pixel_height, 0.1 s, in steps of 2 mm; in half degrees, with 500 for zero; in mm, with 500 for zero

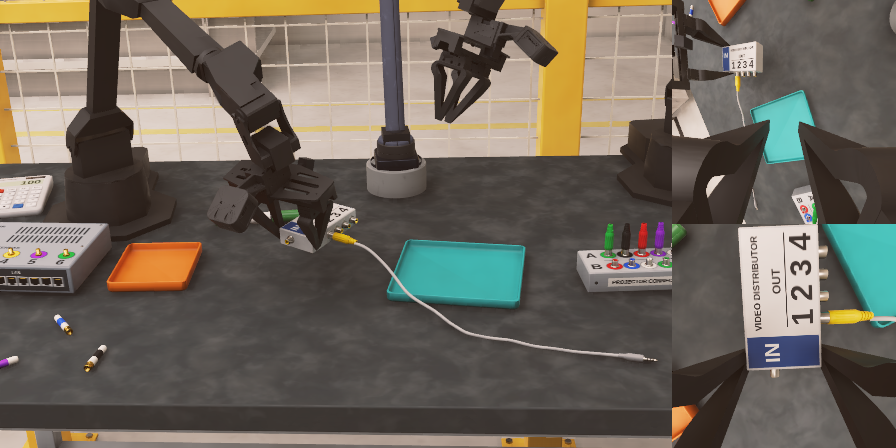R -73 518 1162, 17 95 27, 82 1 -58, 55. L 136 388 1269, -36 91 -21, 53 39 75, 26. Camera 1389, -2 39 92, 100 4 0

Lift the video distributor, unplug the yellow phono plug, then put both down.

R324220441508488499496 L443124492500488507501
